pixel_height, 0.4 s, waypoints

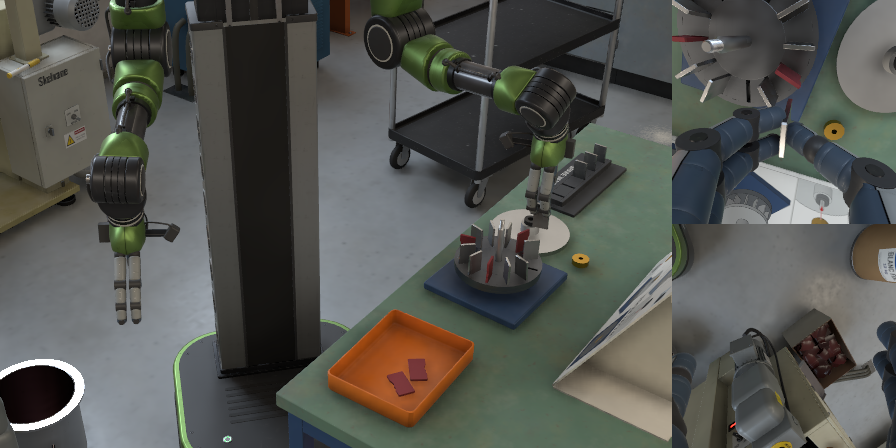R -343 1011 1299, 1 96 -27, 11 -27 -96, 126, tips 0 -75 146, 12 74 147, -12 74 147. L 359 929 1453, -2 100 -9, 44 9 89, 0, tips 0 8 145, 12 -7 146, -12 -7 147. Base. Camera 1084, 0 55 83, 100 0 0

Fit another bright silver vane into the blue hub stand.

R132296073i500500500m500500500 L534224141499496501500t500486493i500511494m500513494 B500500500
